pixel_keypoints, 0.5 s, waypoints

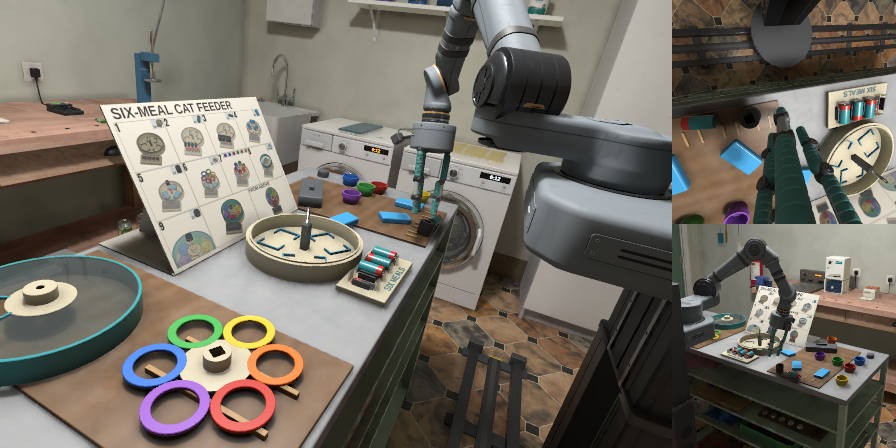R 209 -39 965, -11 98 17, 22 20 -96, 40. Base. Camera 409, 13 -91 -39

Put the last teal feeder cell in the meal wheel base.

R618399620595459609607465618 B500500500
